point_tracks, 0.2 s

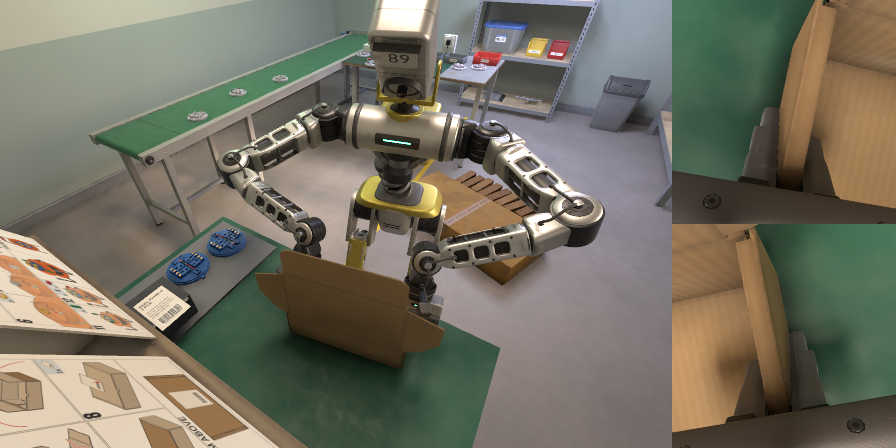R -89 214 835, -13 94 31, -94 -22 27, 10. L 164 269 760, -13 94 30, -93 -22 28, 10. Base. Camera 730, -3 -75 -66
0: (304.8, 264.4, 0.798)
1: (305.4, 308.6, 0.831)
2: (294.7, 305.3, 0.839)
10: (416.7, 293.5, 0.724)
11: (399.5, 337.0, 0.764)
12: (412.3, 341.1, 0.756)
base: (0.000, 0.000, 0.000)

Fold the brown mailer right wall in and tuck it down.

0: (305.7, 259.5, 0.800)
1: (310.3, 304.9, 0.830)
2: (291.9, 299.6, 0.843)
10: (418.5, 288.8, 0.724)
11: (397.1, 331.1, 0.767)
12: (416.5, 338.0, 0.752)
